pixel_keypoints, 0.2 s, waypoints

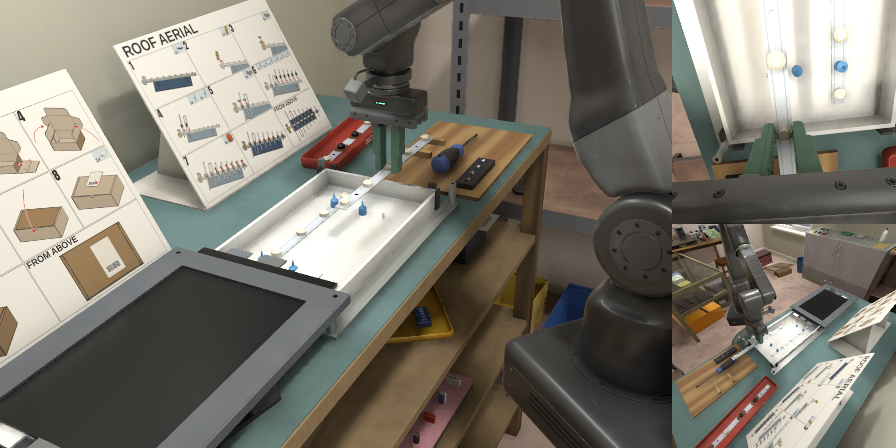R 83 -96 1186, 4 88 47, -85 -22 47, 17. Base. Camera 549, -4 -88 -47

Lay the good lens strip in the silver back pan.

R539316459550431461530426460 B500500500
